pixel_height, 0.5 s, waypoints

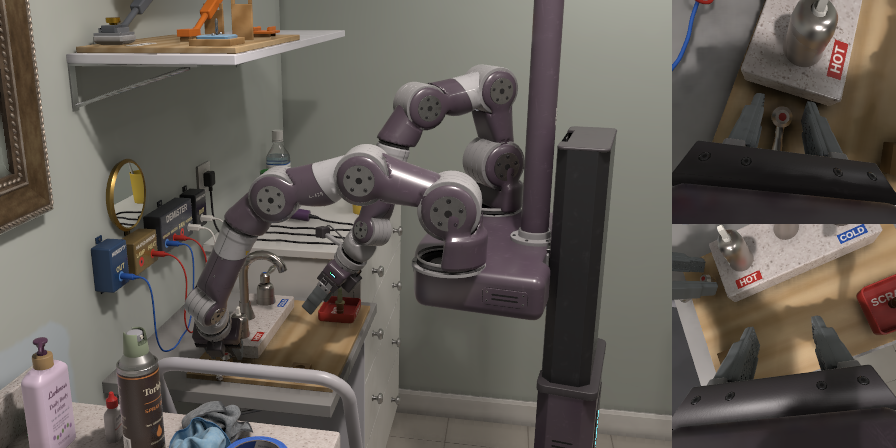R -49 651 1586, -53 81 26, 43 -1 90, 64. L -245 740 1517, 5 76 65, 100 0 -8, 46. Base. Camera 782, 0 29 96, 100 1 0

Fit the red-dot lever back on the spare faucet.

R316299131 L226353035500500500454 B500500500
